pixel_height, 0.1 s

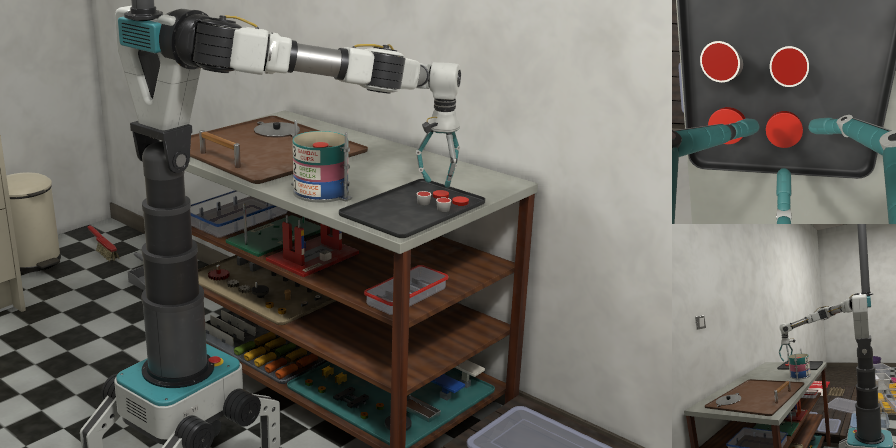R 292 940 2550, 0 100 0, -33 0 95, 58, tips 0 -35 199, 31 18 199, -31 18 200. Base. Camera 995, 0 39 92, 100 0 0

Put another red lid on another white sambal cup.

R440187029500500500501t500500500i499500500m500500500
